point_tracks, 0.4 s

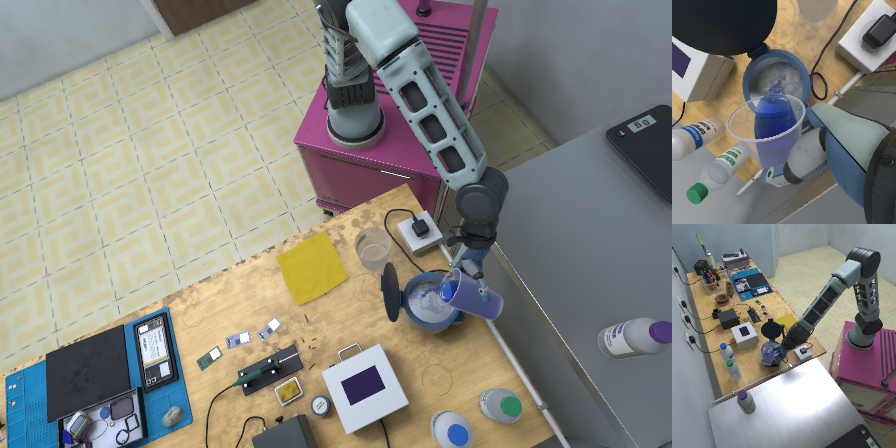R 280 143 782, 28 96 -6, -18 11 98, 55, tips 13 6 105, 18 75 105, 3 73 105, -11 68 102, -23 70 92. Camera 959, -14 -40 -91
0: (456.9, 236.8, 0.788)
1: (485.3, 295.7, 0.745)
2: (465.3, 293.2, 0.818)
3: (0.013, 0.006, 0.105)
4: (0.018, 0.075, 0.105)
5: (0.003, 0.073, 0.105)
6: (-0.011, 0.068, 0.102)
7: (-0.023, 0.070, 0.092)

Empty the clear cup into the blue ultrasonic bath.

0: (452.3, 236.7, 0.795)
1: (479.8, 293.9, 0.750)
2: (467.4, 293.2, 0.810)
3: (0.014, 0.024, 0.103)
4: (0.017, 0.064, 0.105)
5: (0.004, 0.067, 0.105)
6: (-0.010, 0.067, 0.102)
